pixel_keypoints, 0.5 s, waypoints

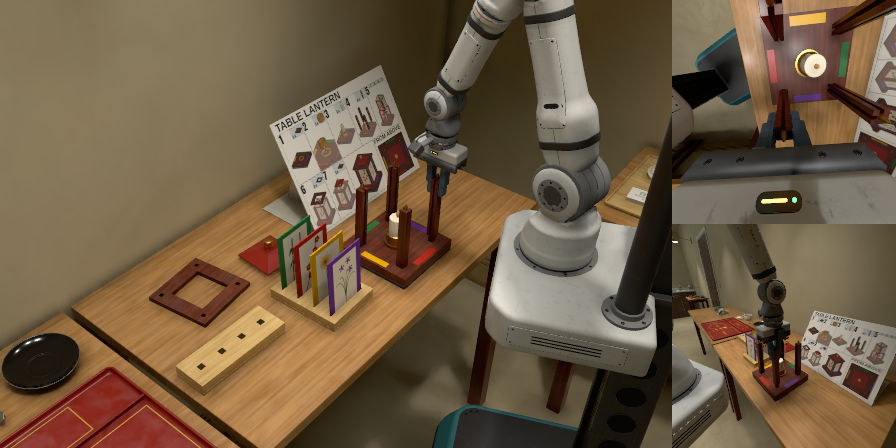R 228 -81 1759, 0 79 61, -77 -39 51, 20. Base. Camera 1193, 0 -79 -61

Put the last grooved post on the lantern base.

R602386505603456506593449503
